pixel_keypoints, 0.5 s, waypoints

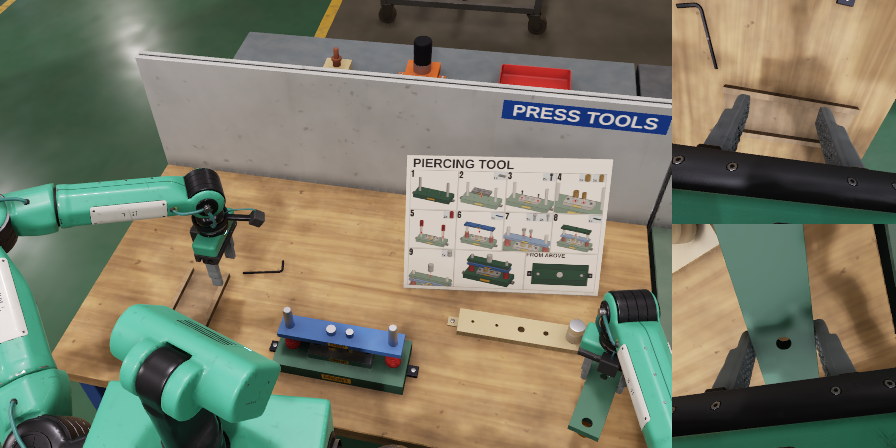R 498 289 1290, 7 70 72, 86 32 -39, 54. L -230 87 1417, 6 69 72, -24 71 -66, 64. Base. Camera 1231, -6 -69 -72

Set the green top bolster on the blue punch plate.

R713632486689674490718705485 L377502500 B500500500
